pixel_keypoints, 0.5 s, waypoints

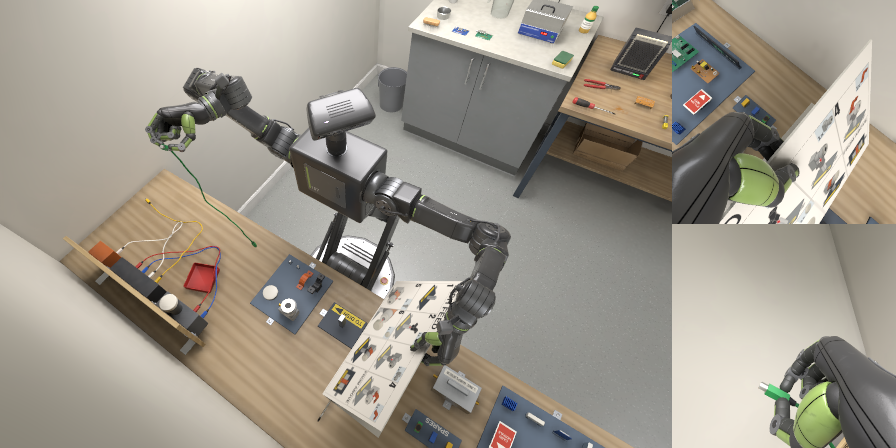R -393 -168 850, -26 95 -15, -93 -29 -21, 1, tips 17 33 107, 19 54 109, 7 45 62, -10 44 55, -22 42 50. L 199 307 930, -63 24 74, -34 -94 1, 0, tips 22 -46 121, 23 -59 124, 6 -52 122, -10 -43 56, -22 -42 51. Base. Camera 1364, -5 -53 -85

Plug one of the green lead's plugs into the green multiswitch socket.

R345318500331390499324387501t501515491i505481484m500500500r500500500l500500500 L620683500577677499580688499t497460467i496526486m498518488r500499500l501501501
